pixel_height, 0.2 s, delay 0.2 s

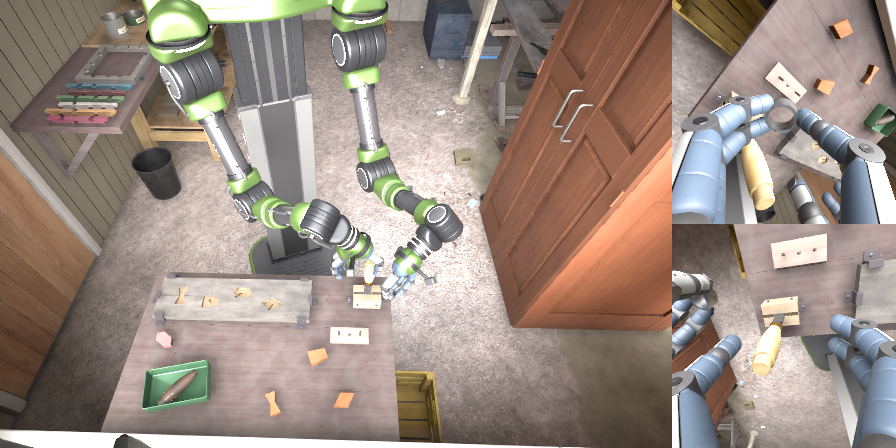R 59 890 542, 11 99 0, -99 11 7, 81, tips 0 -49 146, 12 49 147, -12 49 147. L 149 922 498, -29 93 -24, -74 -38 -56, 19, tips 0 18 145, 12 -18 146, -12 -19 146. Base. Camera 1150, 0 78 62, 100 0 0

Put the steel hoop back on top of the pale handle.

R337290249495514468502t500498500i500501500m500501500 L380267272527467477485t500472486i500526488m500526487 B500500500
